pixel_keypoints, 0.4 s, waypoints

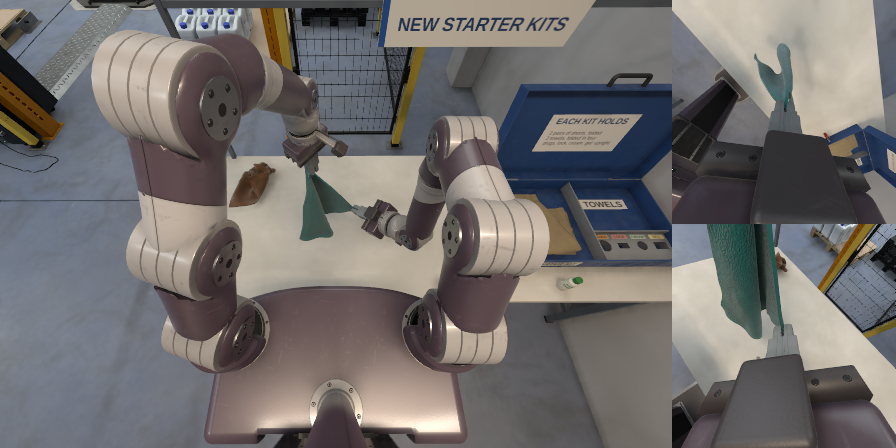R 66 -41 822, -57 -30 77, 51 -86 5, 2. L -62 -143 680, 3 37 93, 67 -70 25, 3. Base. Head 0 62. Camera 1829, 0 -47 -88

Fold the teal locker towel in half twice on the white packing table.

R549492479522479489524474488 L465368497475413496470418500 B500500500
